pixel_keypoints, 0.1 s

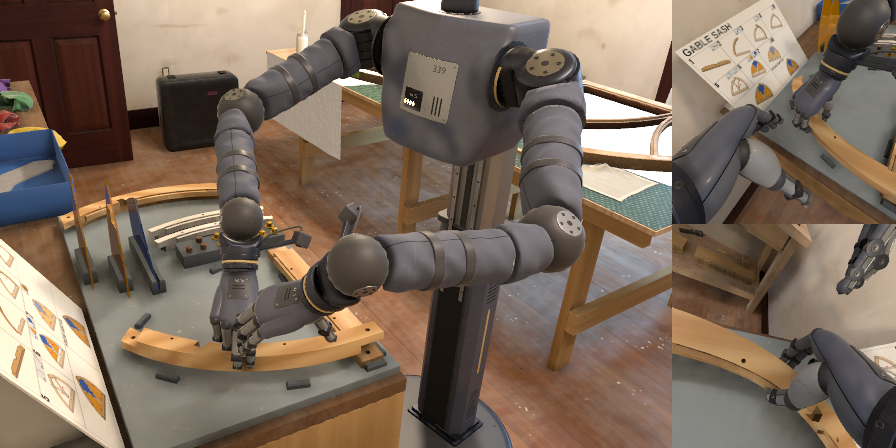R -146 213 1046, -4 88 48, 4 48 -88, 37, tips 17 17 126, 20 69 126, 2 69 127, -10 40 66, -22 39 59. L -67 156 904, 5 64 76, 99 6 -11, 96, tips 15 12 123, 21 -106 124, 4 -106 125, -13 -107 122, -28 -104 102. Base. Camera 761, 3 -88 -47

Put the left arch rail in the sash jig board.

R414602495414677491413703504t500517497i500487497m500495499r500500501l500500500 L443589500 B500500500
